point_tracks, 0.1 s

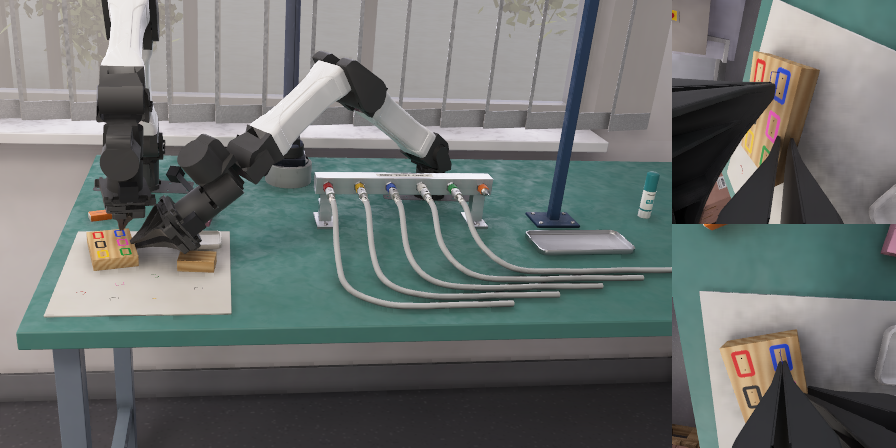R -370 -1 1355, -12 89 45, 92 -6 38, 0. L -336 28 1335, -78 62 -3, 51 67 53, 8. Camera 597, 6 -92 -40
0: (120.0, 158.1, 1.301)
1: (114.0, 222.8, 1.351)
2: (126.1, 222.1, 1.359)
10: (192.9, 195.8, 1.338)
11: (142.5, 245.1, 1.342)
12: (131.6, 234.0, 1.327)

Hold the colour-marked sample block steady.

0: (120.2, 158.7, 1.301)
1: (113.8, 223.6, 1.350)
2: (125.9, 222.9, 1.357)
10: (192.8, 195.8, 1.338)
11: (142.4, 245.0, 1.342)
12: (131.7, 234.1, 1.327)
